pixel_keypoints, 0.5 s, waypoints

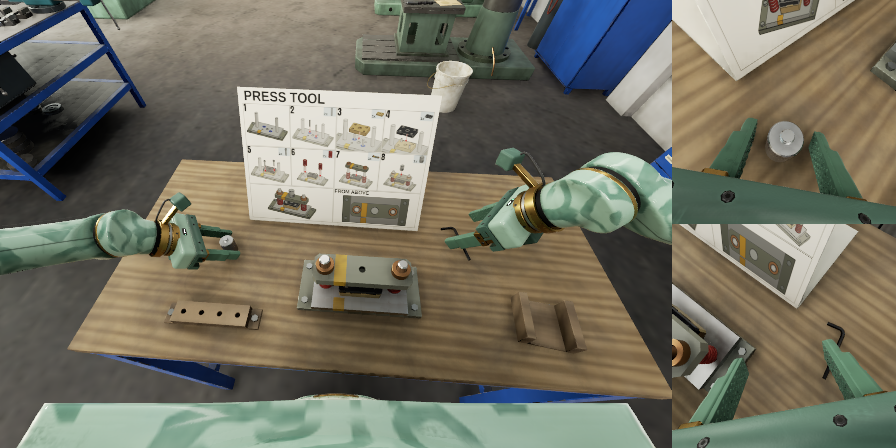R 243 9 507, -34 21 92, 71 -58 40, 76. L -244 46 617, 62 13 77, 49 71 -52, 54. Base. Head 0 54. Camera 552, 0 -59 -81

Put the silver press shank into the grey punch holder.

L336522501395533524392523479 B500500500
